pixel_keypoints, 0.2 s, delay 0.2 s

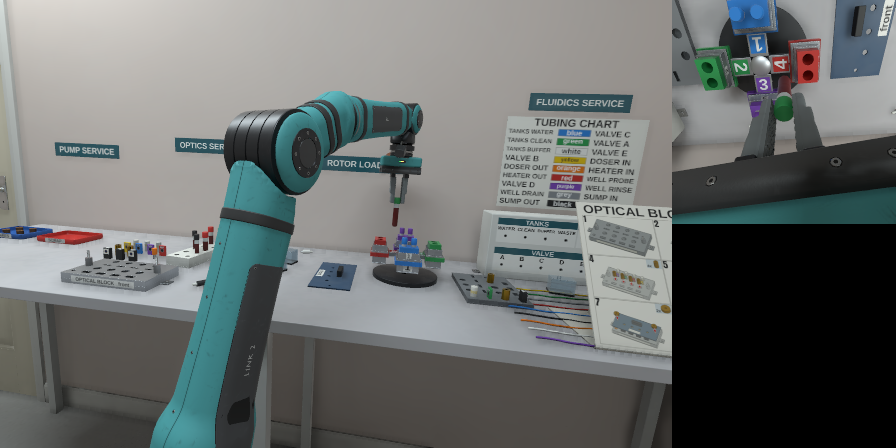R 178 -73 966, -6 98 17, -100 -6 -2, 18. Base. Camera 312, 5 -98 -17

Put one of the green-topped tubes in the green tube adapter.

R604410497604473494594472499 B500500500
